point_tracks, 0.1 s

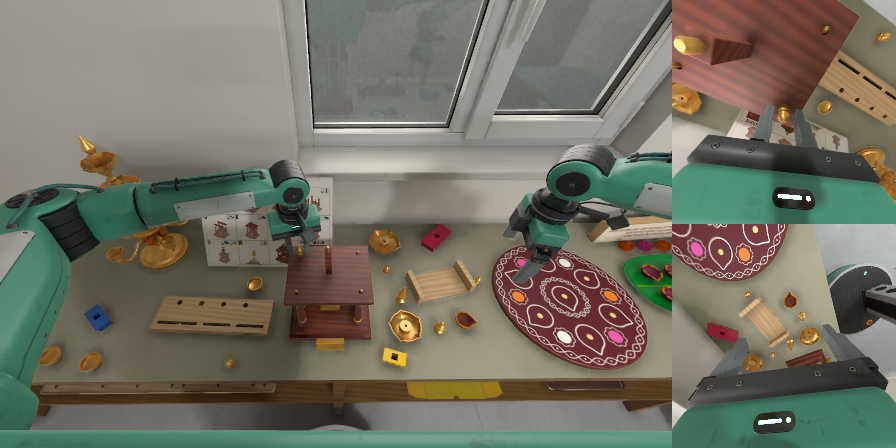R 377 63 581, -1 68 73, -24 71 -66, 110. L -94 62 695, 0 68 73, -96 20 -19, 29. Base. Head 0 47. Camera 770, 0 -68 -73
0: (546.5, 212.2, 0.493)
1: (508.8, 230.3, 0.624)
2: (520.3, 278.7, 0.538)
10: (292.5, 213.8, 0.608)
11: (288.0, 249.7, 0.691)
12: (307.4, 245.5, 0.700)
base: (0.000, 0.000, 0.000)
head: (0.001, 0.819)

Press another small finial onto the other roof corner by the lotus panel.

0: (546.4, 212.3, 0.494)
1: (508.7, 230.4, 0.624)
2: (520.2, 278.8, 0.538)
10: (291.8, 209.4, 0.598)
11: (287.3, 246.4, 0.681)
12: (307.0, 242.2, 0.690)
head: (-0.001, 0.819)
